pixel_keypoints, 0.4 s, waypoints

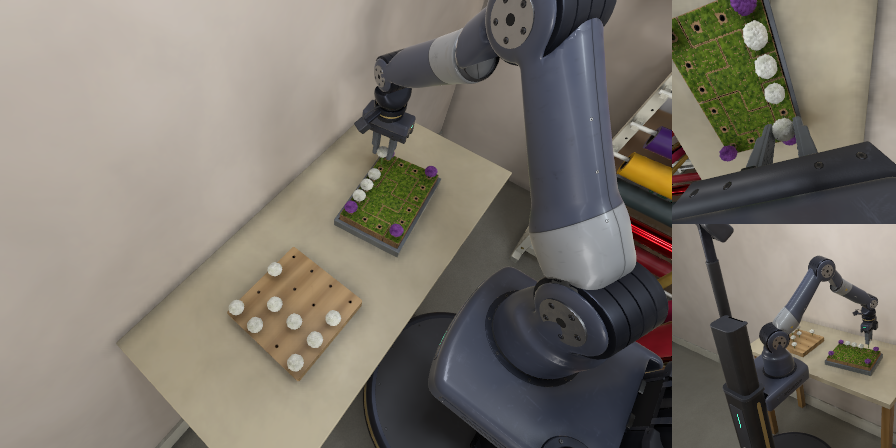R 117 -181 879, 0 52 85, -85 -44 27, 28. Base. Camera 770, -1 -52 -86

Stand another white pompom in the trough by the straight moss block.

R552339512552399512539389509 B500500500
